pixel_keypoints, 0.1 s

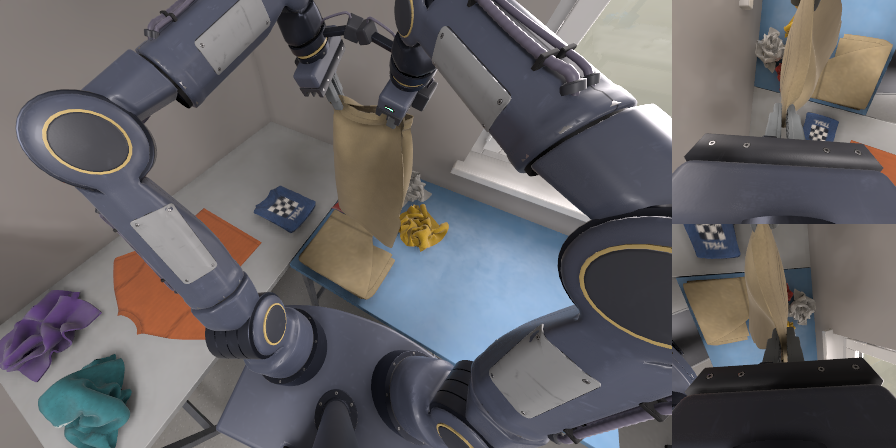R 121 -219 466, 6 11 99, 53 -84 7, 8. L 6 -276 503, 37 27 89, -38 92 -11, 6. Base. Camera 1555, 0 -56 -83

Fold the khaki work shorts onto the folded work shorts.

R569273521552345516558333515 L477240521499319517503309516 B500500500
